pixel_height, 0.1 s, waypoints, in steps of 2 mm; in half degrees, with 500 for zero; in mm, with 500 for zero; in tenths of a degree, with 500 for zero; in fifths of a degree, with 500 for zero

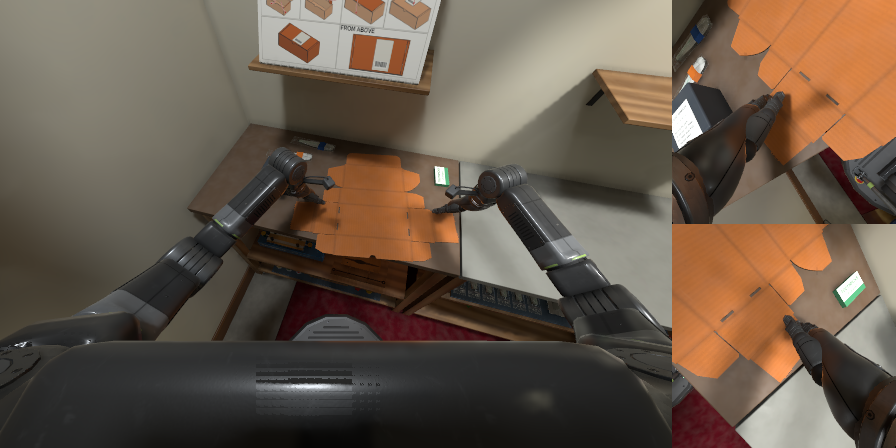R 366 612 344, 4 87 -49, -7 49 87, 29, tips 56 104 75, 26 141 100, 4 155 100, -17 144 97, -39 121 88. L -103 612 390, -14 87 -47, -25 -49 -83, 30, tips 55 -104 75, 27 -143 97, 4 -154 100, -18 -145 97, -40 -122 85. Base. Head 0 58. Camera 1414, 0 86 52, 100 0 0

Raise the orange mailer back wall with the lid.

R453236401499497500498t501499500i500503496m500497504r500500500l500502497 L302219401499505500499t501501500m501502502r500500500l500500500 B499500500 E498498
